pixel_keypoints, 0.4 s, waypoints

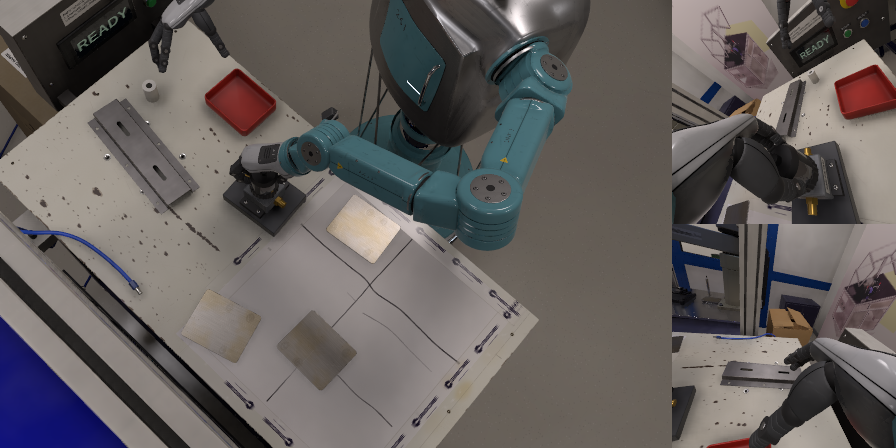R -265 -307 1307, 7 73 68, -95 25 -17, 96, tips 15 -12 123, 21 106 124, 4 106 125. L -134 -89 1312, -7 34 94, 99 15 2, 43, tips 16 -18 124, 21 -76 125, 4 -76 125. Base. Camera 1324, 8 -34 -94

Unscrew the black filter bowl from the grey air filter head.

R343161500 L425385500437419504416438495t503468491i499522495m500512497 B500500500
